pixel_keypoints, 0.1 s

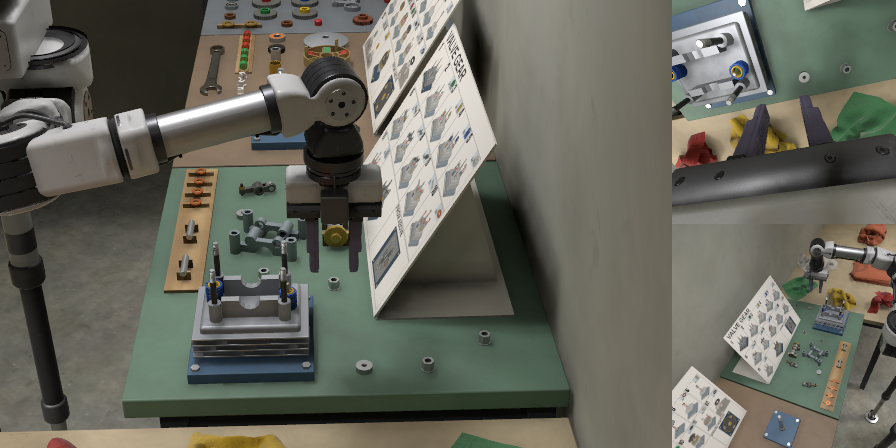R -2 44 1355, 0 86 51, 100 -1 2, 36. Base. Camera 890, -1 -86 -51

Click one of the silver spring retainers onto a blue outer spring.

R520480513497606512542605512 B500500500
